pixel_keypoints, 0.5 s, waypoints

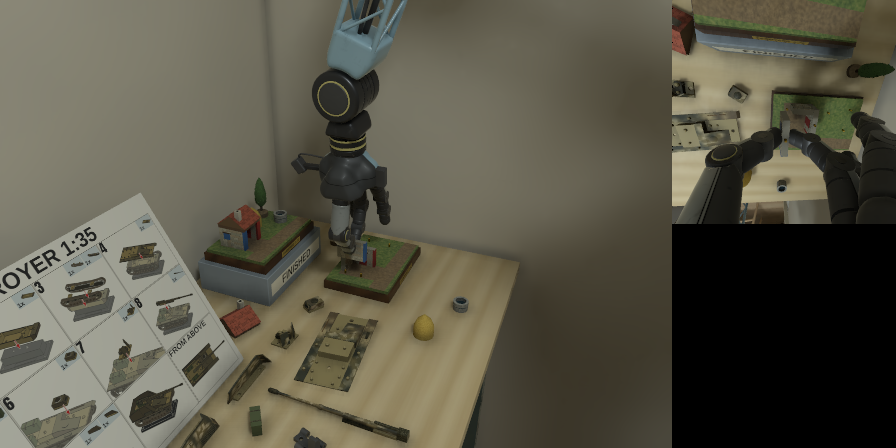R 28 27 1027, 5 84 54, 39 -51 76, 2, tips 0 -13 175, 30 96 176, 0 13 178, -30 95 176. Camera 610, -1 -88 -47

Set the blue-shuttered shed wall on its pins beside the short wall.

R511451511512541512516533508t500522489i500500500m500468482r500500500
